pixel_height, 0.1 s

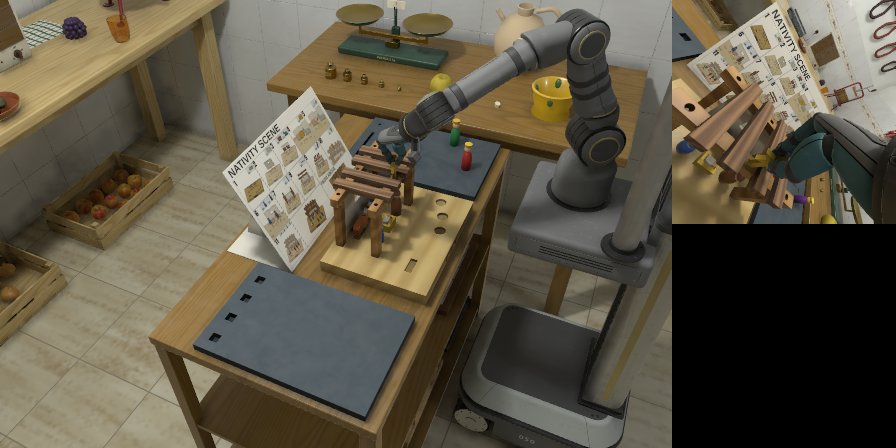R 93 805 1109, 11 97 23, -83 -4 55, 5, tips 12 27 104, 17 43 106, 4 46 105. Base. Camera 1052, -3 67 74, 100 5 0

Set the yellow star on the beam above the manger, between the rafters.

R391162238500500500495t501503499i500502500m500499500 B500500500
